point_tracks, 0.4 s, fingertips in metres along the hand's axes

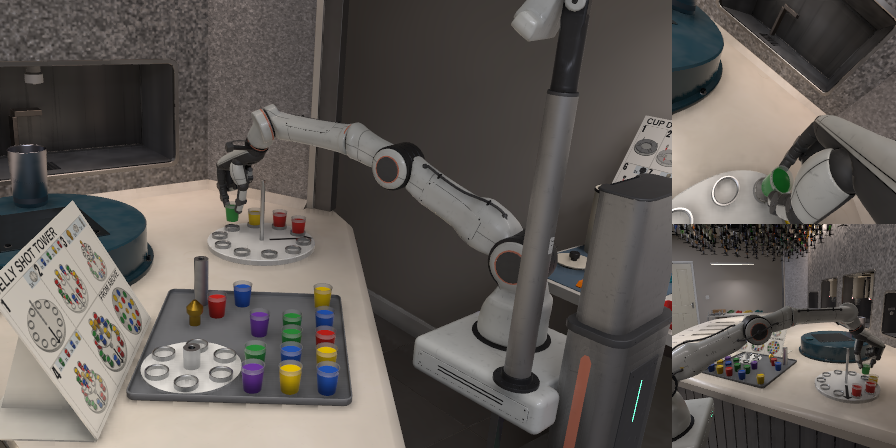R -297 -56 2017, -6 94 33, -66 -28 70, 20, tips 21 38 176, 22 94 178, 9 64 89, -14 61 79, -31 60 72. Camera 719, 6 -94 -33
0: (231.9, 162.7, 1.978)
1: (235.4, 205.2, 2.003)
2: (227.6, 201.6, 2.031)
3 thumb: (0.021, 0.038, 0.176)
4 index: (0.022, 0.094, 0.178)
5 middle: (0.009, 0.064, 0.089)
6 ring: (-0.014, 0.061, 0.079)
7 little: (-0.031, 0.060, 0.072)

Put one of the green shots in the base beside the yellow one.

0: (232.0, 171.1, 1.986)
1: (233.9, 212.6, 2.017)
2: (229.1, 210.3, 2.034)
3 thumb: (0.022, 0.048, 0.174)
4 index: (0.023, 0.084, 0.176)
5 middle: (0.009, 0.063, 0.090)
6 ring: (-0.015, 0.061, 0.079)
